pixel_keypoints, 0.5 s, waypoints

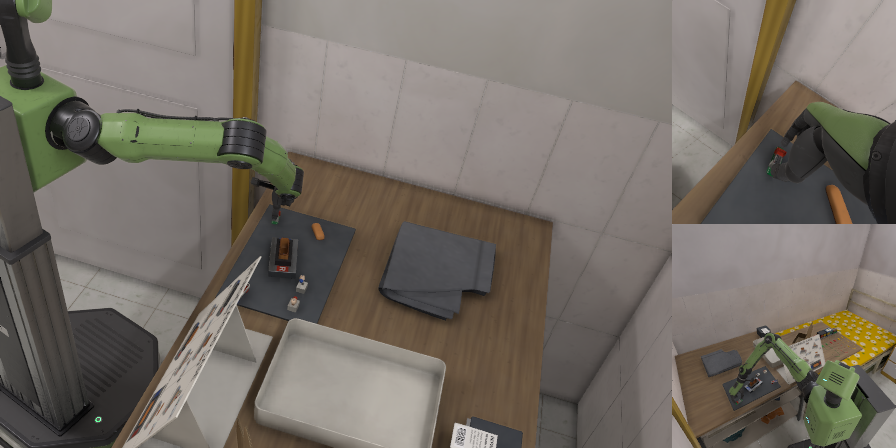R -163 -39 1908, -25 71 66, 15 -64 75, 19, tips 15 23 125, 15 71 126, 6 43 74, -10 40 65. Camera 1312, 11 -73 -67

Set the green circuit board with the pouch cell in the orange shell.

R456420489441474488444458491t500499500i500500500m500500500r500500499
